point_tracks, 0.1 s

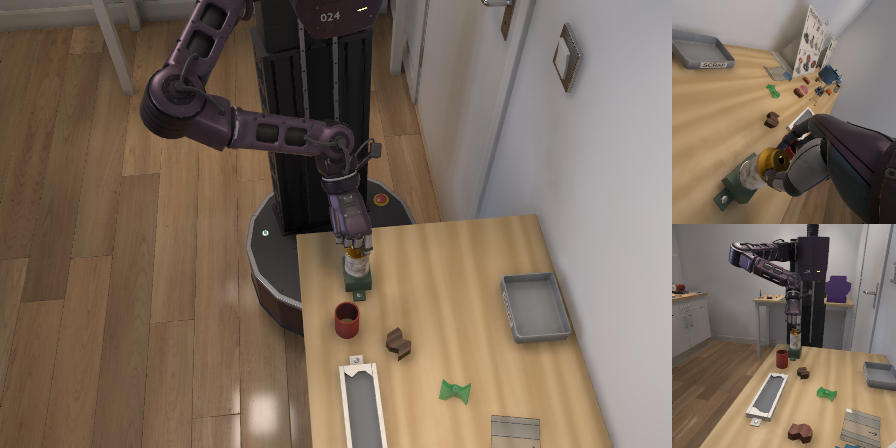R 39 33 1233, 1 57 82, 32 77 -55, 17, tips 15 19 104, 17 60 105, 6 37 54, -8 33 49, -18 34 44. Base. Camera 1146, -1 -58 -81
0: (357.6, 201.3, 1.135)
1: (353.3, 233.5, 1.243)
2: (360.2, 249.6, 1.223)
3: (0.015, 0.019, 0.104)
4: (0.017, 0.060, 0.105)
5: (0.006, 0.037, 0.054)
6: (-0.008, 0.033, 0.049)
7: (-0.018, 0.034, 0.044)
base: (0.000, 0.000, 0.000)

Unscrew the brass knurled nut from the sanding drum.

0: (358.7, 201.4, 1.136)
1: (359.3, 233.4, 1.244)
2: (356.2, 249.5, 1.224)
4: (0.017, 0.057, 0.104)
5: (0.005, 0.037, 0.053)
6: (-0.007, 0.034, 0.049)
7: (-0.017, 0.034, 0.044)
